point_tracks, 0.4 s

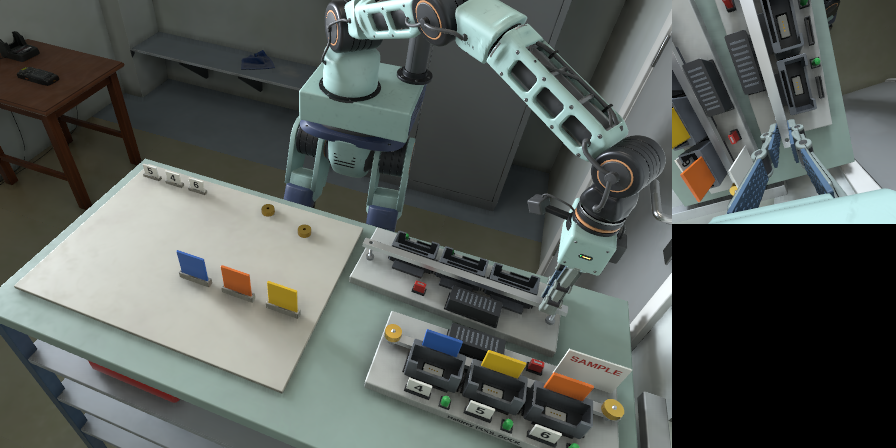R 365 126 830, -5 72 70, 40 -62 67, 15. Base. Camera 1616, 5 -72 -70
0: (578.1, 249.3, 0.747)
1: (549.0, 305.0, 0.819)
2: (551.3, 289.9, 0.842)
base: (0.000, 0.000, 0.000)

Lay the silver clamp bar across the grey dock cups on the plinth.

0: (577.5, 249.0, 0.753)
1: (548.5, 300.7, 0.830)
2: (549.8, 292.2, 0.844)
